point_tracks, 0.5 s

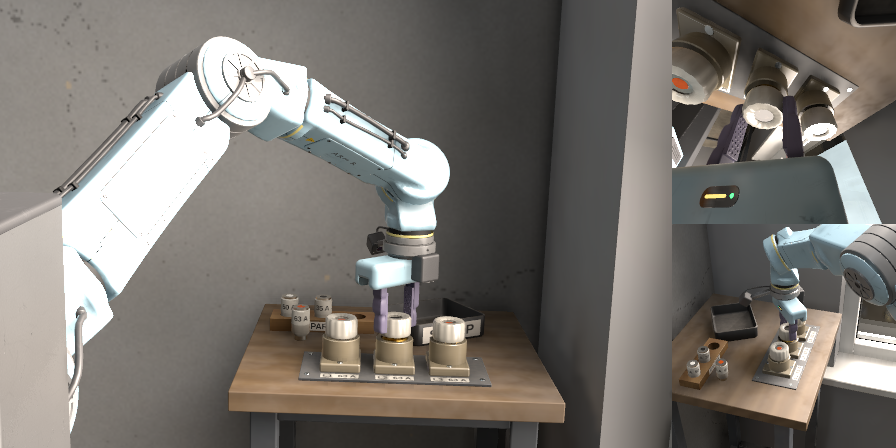R 96 127 1188, -2 98 19, 79 -10 61, 41. Camera 414, 2 -98 -19
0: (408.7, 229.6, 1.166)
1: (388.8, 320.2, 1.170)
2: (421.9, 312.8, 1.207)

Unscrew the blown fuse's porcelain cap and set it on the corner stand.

0: (391.9, 227.0, 1.173)
1: (395.9, 318.9, 1.171)
2: (383.4, 308.3, 1.220)
